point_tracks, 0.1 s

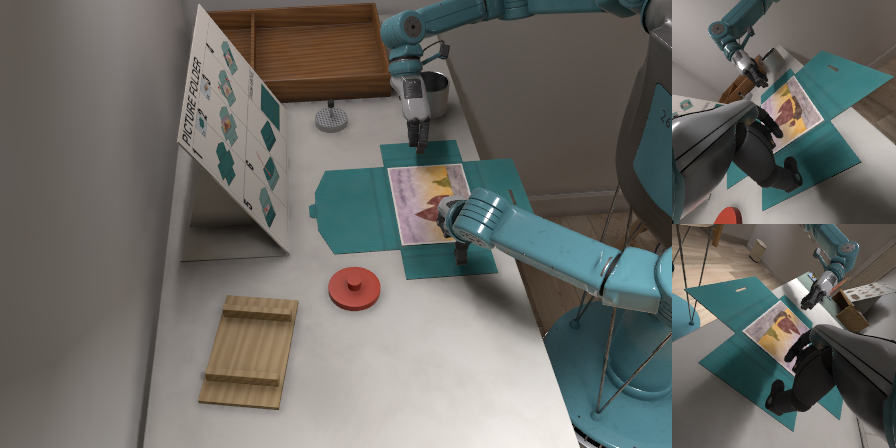R 159 -157 1426, 3 76 65, 8 65 -75, 20, tips 16 23 108, 17 72 110, 6 43 73. L 200 35 1234, -1 64 77, 21 76 -62, 21, tips 16 -22 109, 16 -72 109, 6 -44 73. Base. Camera 931, -2 -71 -71
0: (417.5, 91.1, 1.347)
1: (413.3, 138.3, 1.441)
2: (416.7, 149.8, 1.411)
3: (0.016, 0.023, 0.108)
4: (0.017, 0.072, 0.110)
5: (0.006, 0.043, 0.073)
10: (461.6, 197.0, 1.141)
11: (455.2, 252.7, 1.221)
12: (447.8, 234.1, 1.247)
13: (0.016, -0.022, 0.109)
14: (0.016, -0.072, 0.109)
15: (0.006, -0.044, 0.073)
base: (0.000, 0.000, 0.000)

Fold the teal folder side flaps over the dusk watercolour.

0: (421.8, 88.1, 1.369)
1: (416.7, 134.0, 1.465)
2: (420.9, 147.7, 1.427)
3: (0.016, 0.016, 0.108)
4: (0.016, 0.078, 0.108)
5: (0.006, 0.043, 0.074)
10: (459.5, 210.8, 1.130)
11: (453.2, 268.9, 1.206)
12: (447.4, 245.6, 1.238)
13: (0.016, -0.016, 0.107)
14: (0.016, -0.078, 0.107)
15: (0.006, -0.044, 0.074)
